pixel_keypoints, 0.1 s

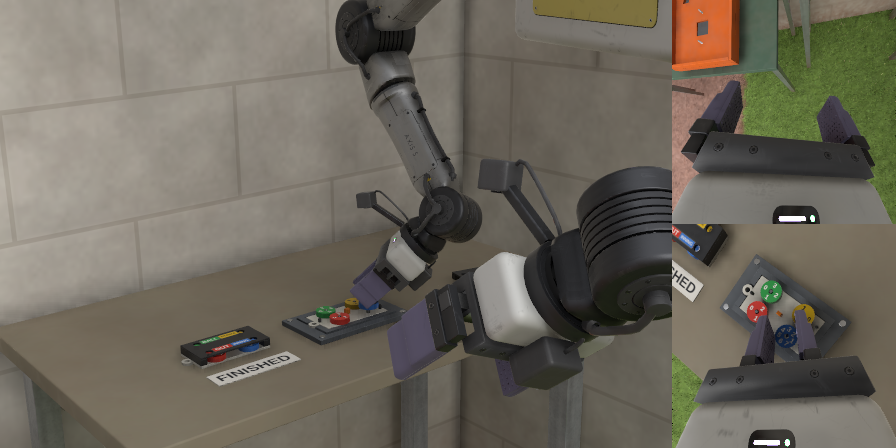R 44 99 1489, -70 64 30, 14 -29 95, 28. L 92 98 727, -56 49 66, 82 21 54, 94. Base. Camera 566, -3 -96 -28

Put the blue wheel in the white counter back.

R586524501527607503530594498 L742587501
